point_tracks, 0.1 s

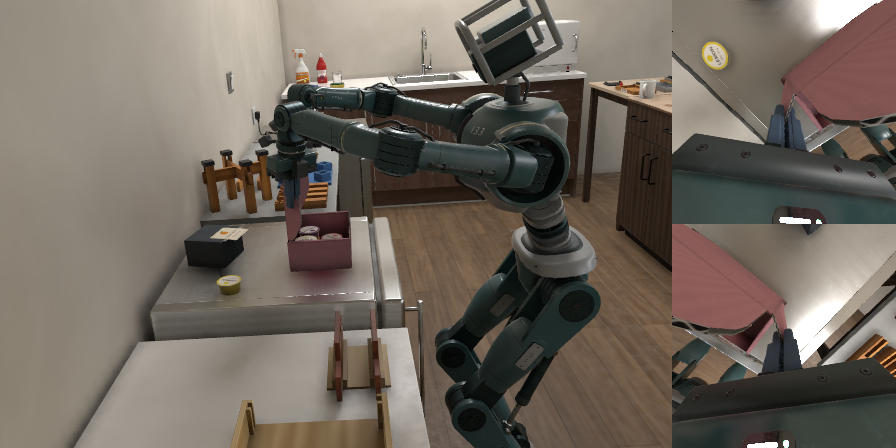R -97 -142 1613, -3 97 25, -76 -18 62, 3. L -103 -52 1384, -2 89 45, 79 -26 55, 3. Base. Camera 671, -7 -93 -35
0: (300.4, 127.9, 1.583)
1: (302.8, 172.2, 1.606)
2: (296.9, 171.2, 1.620)
10: (290.7, 153.4, 1.330)
11: (295.5, 200.0, 1.390)
12: (287.6, 202.4, 1.378)
base: (0.000, 0.000, 0.000)

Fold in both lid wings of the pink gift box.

0: (303.2, 128.3, 1.575)
1: (304.7, 172.9, 1.597)
2: (299.6, 171.4, 1.616)
10: (294.4, 152.1, 1.338)
11: (298.0, 198.6, 1.399)
12: (290.8, 201.6, 1.382)
